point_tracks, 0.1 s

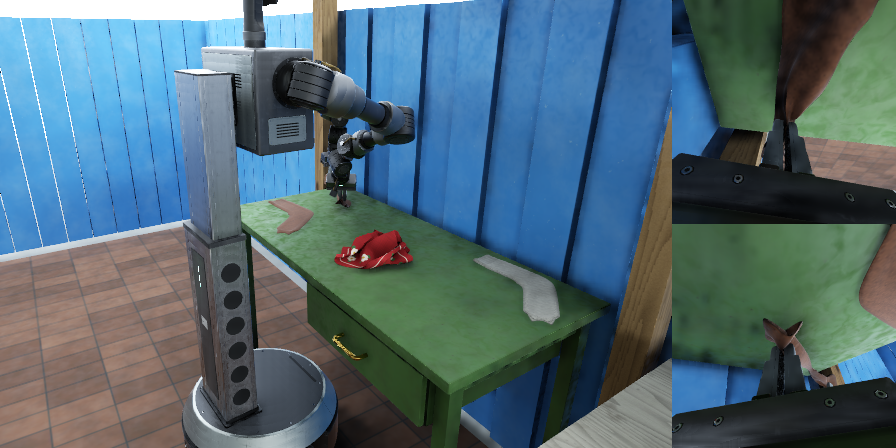R 27 -105 1896, 7 55 83, -99 -4 10, 4. L -19 -207 2153, -12 80 58, -90 15 -40, 4. Base. Camera 1448, 0 -93 -36
0: (340.1, 177.0, 1.796)
1: (344.8, 196.3, 1.895)
2: (338.8, 196.1, 1.897)
10: (334.1, 152.5, 2.083)
11: (328.3, 176.8, 2.148)
12: (333.3, 176.2, 2.158)
base: (0.000, 0.000, 0.000)

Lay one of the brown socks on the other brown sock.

0: (339.6, 176.8, 1.795)
1: (344.7, 196.1, 1.894)
2: (338.1, 195.9, 1.896)
10: (333.7, 152.3, 2.082)
11: (327.9, 176.6, 2.146)
12: (333.1, 175.9, 2.157)
base: (-0.031, 0.000, 0.000)
